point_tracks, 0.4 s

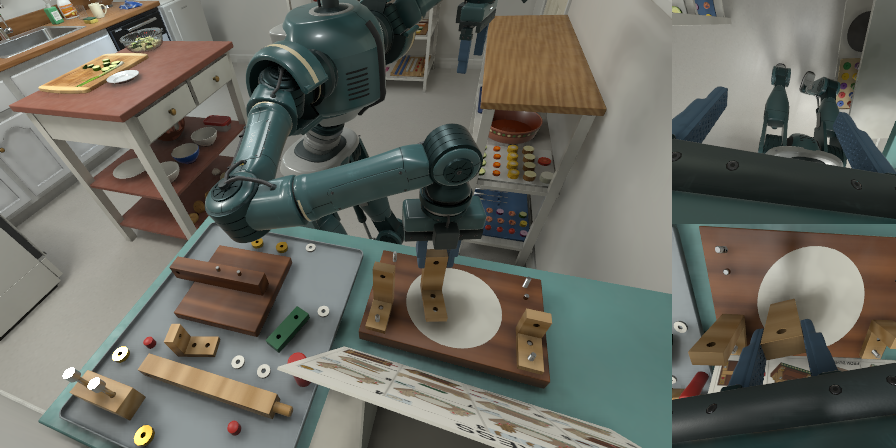R 168 60 571, 11 70 71, 99 -4 -11, 35. L 326 -401 819, 10 70 70, -55 63 -55, 110. Base. Camera 613, -10 -70 -70
0: (442.3, 206.1, 0.486)
1: (417.6, 258.8, 0.574)
2: (451.2, 257.8, 0.568)
10: (480.0, -0.5, 0.734)
11: (460.5, 67.5, 0.783)
12: (478.4, 48.2, 0.855)
base: (0.000, 0.000, 0.000)

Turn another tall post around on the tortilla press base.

0: (437.7, 201.1, 0.485)
1: (424.6, 255.4, 0.569)
2: (435.8, 252.3, 0.571)
10: (480.1, -0.5, 0.734)
11: (460.6, 67.5, 0.783)
12: (478.4, 48.2, 0.855)
